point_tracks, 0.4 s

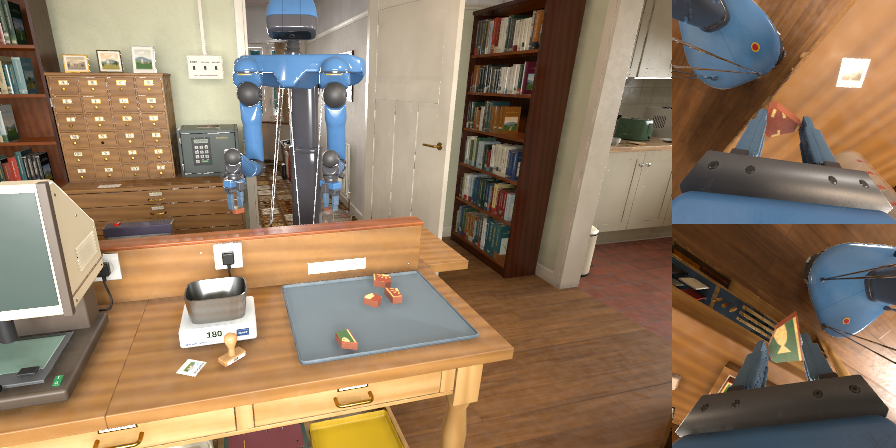R -459 -84 1852, -1 96 29, 51 -25 82, 46. L -25 -75 1832, 0 94 33, 70 24 -68, 46. Base. Camera 642, 0 -94 -34
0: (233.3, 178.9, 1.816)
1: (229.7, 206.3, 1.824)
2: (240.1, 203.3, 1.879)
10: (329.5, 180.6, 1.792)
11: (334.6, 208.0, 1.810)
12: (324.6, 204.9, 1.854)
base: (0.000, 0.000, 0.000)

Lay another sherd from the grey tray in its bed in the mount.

0: (238.2, 185.4, 1.709)
1: (238.7, 214.4, 1.719)
2: (241.6, 210.8, 1.773)
10: (329.6, 180.6, 1.792)
11: (333.9, 207.8, 1.813)
12: (325.4, 205.1, 1.851)
